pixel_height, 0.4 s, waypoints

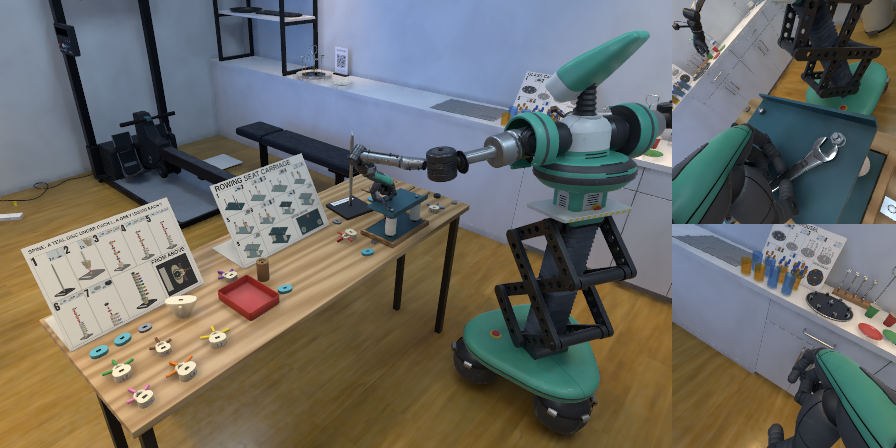R 1025 771 2127, -29 94 19, 54 -1 84, 34, tips 16 13 110, 15 80 110, 6 44 74, -10 40 66, -21 39 60. L 186 819 1615, 0 100 0, -96 0 -28, 3, tips 18 -33 107, 18 -58 108, 7 -44 65, -10 -42 59, -22 -41 53. Base. Camera 940, 0 49 87, 100 -1 0

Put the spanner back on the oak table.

R552144169500500500501t500500500i500500500m500500500r500500499l500500499 L382201123500500499497t500493497i501506497m500500498r499499498l500500500 B500500500
